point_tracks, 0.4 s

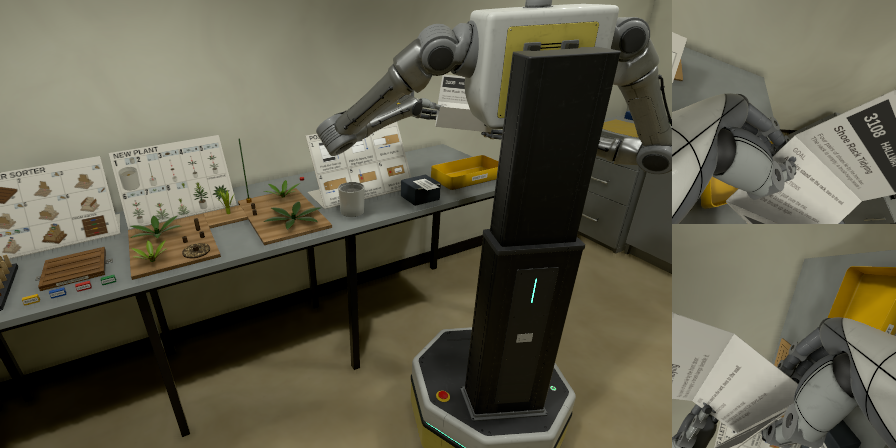R 574 -376 1677, -99 -11 12, 12 3 99, 35, tips 12 13 135, 24 64 133, 6 64 134, -11 63 132. L 413 -442 1694, 99 13 10, 8 12 -99, 0, tips 19 -51 131, 25 -63 133, 6 -60 129, -11 -77 131. Base. Camera 1530, -5 -88 -47
0: (517.4, 127.5, 1.663)
1: (486.5, 123.1, 1.650)
2: (483.3, 126.7, 1.704)
3: (0.012, 0.013, 0.135)
4: (0.024, 0.064, 0.133)
5: (0.006, 0.064, 0.134)
6: (-0.011, 0.063, 0.132)
10: (411.8, 103.7, 1.682)
11: (442.7, 108.2, 1.684)
12: (441.1, 109.0, 1.704)
13: (0.019, -0.051, 0.131)
14: (0.025, -0.063, 0.133)
15: (0.006, -0.060, 0.129)
16: (-0.011, -0.077, 0.131)
base: (0.000, 0.000, 0.000)

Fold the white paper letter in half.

0: (517.5, 126.7, 1.663)
1: (485.6, 123.4, 1.667)
2: (484.4, 124.8, 1.687)
3: (0.013, 0.038, 0.130)
4: (0.021, 0.039, 0.128)
5: (0.006, 0.045, 0.132)
6: (-0.011, 0.057, 0.132)
10: (411.8, 103.7, 1.682)
11: (442.7, 108.3, 1.684)
12: (441.0, 109.0, 1.704)
13: (0.024, -0.079, 0.114)
14: (0.022, -0.047, 0.125)
15: (0.006, -0.048, 0.122)
